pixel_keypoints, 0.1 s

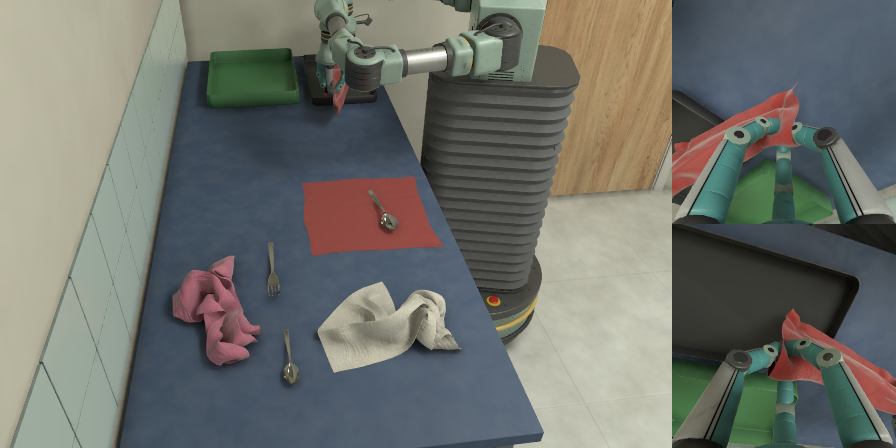R 22 -548 1969, -1 80 60, -15 60 -79, 1, tips 0 -8 147, 10 3 147, -5 5 148. L -14 -402 1777, 0 79 61, -15 60 -79, 3, tips 0 5 146, 8 -7 147, -10 -7 147. Base. Camera 874, 0 -80 -61

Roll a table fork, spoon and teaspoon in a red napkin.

R506199500507246511504259489t500535472i458478457m542474451 L494241500493306489496291511t500467472i460526456m541524459 B502498493
